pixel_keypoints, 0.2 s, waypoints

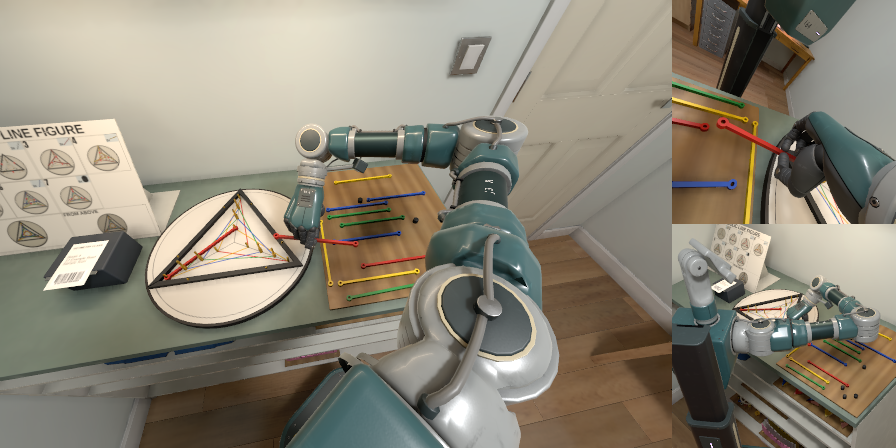R -54 44 538, -1 72 69, -22 67 -71, 0, tips 18 37 106, 19 54 108, 7 43 66, -10 40 59, -20 38 54. Base. Head -45 51. Camera 519, 0 -63 -78

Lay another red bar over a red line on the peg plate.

R445467495455522495452531495t502517489i503484488m500500501r500500500l501500500 B500500500 E501500
